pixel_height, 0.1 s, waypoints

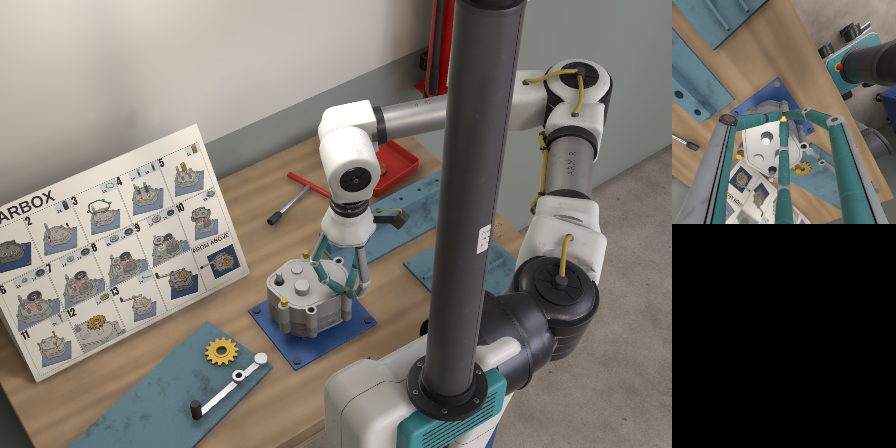R 29 1223 974, 0 100 0, -50 0 -87, 6, tips 0 -9 200, 8 4 200, -8 5 199. Base. Camera 1342, 1 74 68, 100 -1 0

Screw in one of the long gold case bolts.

R345287121500554500494t500504498i494498498m502497499 B500500500
